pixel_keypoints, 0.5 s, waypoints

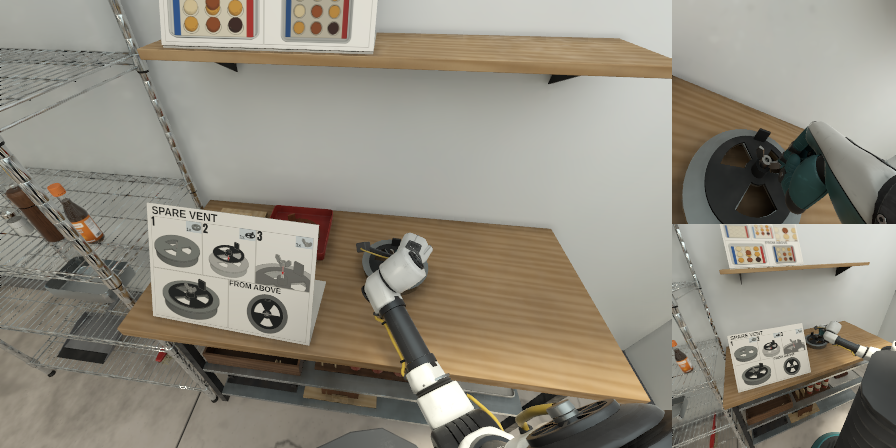R 191 94 819, 9 46 88, 47 -80 37, 0, tips 21 44 80, 16 52 126, 6 44 74, -10 40 66, -22 39 60. Base. Camera 702, 0 -73 -68

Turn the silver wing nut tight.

R558519507553551506555542506t500500500i500497499m500500500r500500500l500500500 B500500500
